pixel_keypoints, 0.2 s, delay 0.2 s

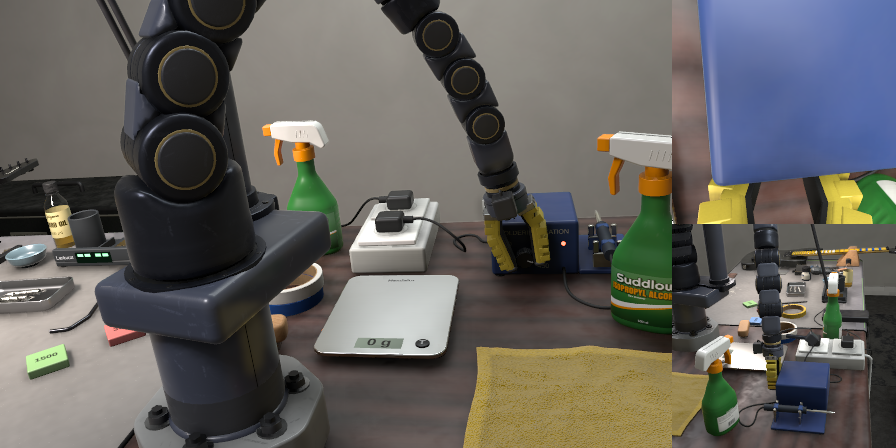R 228 36 787, 36 88 32, 90 -24 -35, 19. Camera 374, -13 -93 -34

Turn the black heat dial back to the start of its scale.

R617442527671557503694534502
